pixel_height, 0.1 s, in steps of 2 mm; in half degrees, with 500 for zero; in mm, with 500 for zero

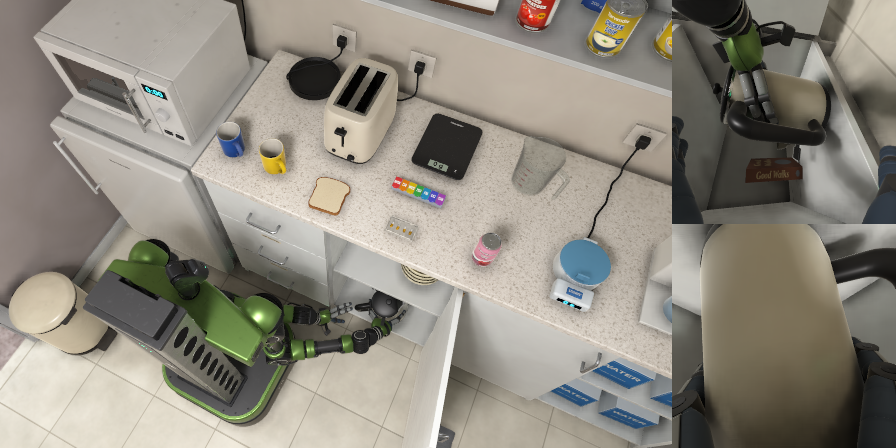R 195 2191 728, 24 39 89, -96 -1 27, 126, tips 0 -81 141, 12 72 146, -12 75 144. L 28 2204 703, 97 15 19, -15 99 -3, 126, tips 0 103 127, 12 -101 130, -12 -101 130. Camera 2430, -1 88 47, 100 1 0

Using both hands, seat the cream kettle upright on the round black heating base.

R384307114500500506497t500530509i500488503m500487504 L349313112500500500500t500500500i500499499m500499499
